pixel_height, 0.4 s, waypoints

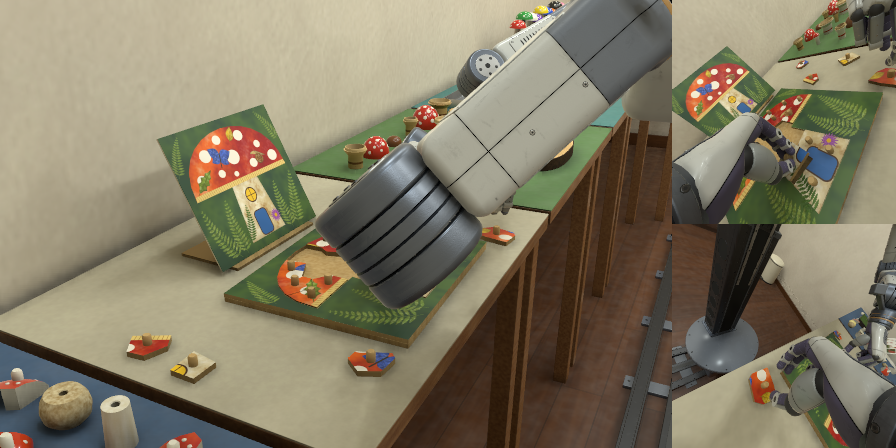R 263 414 1093, 0 100 0, 2 0 -100, 34, tips 15 22 125, 24 71 126, 6 71 126, -10 40 66, -21 39 59. L 77 427 918, 5 99 16, 45 12 -89, 4, tips 15 -35 124, 24 -52 126, 6 -55 126, -10 -41 61, -21 -41 55. Base. Camera 483, -1 38 92, 100 2 0

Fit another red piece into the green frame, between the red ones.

R497204061500502500501t500500500i500501500m500500500r500500500l501500499 L394257048500500500496t500494498i499503499m500504498r500501500l500500500 B500500500
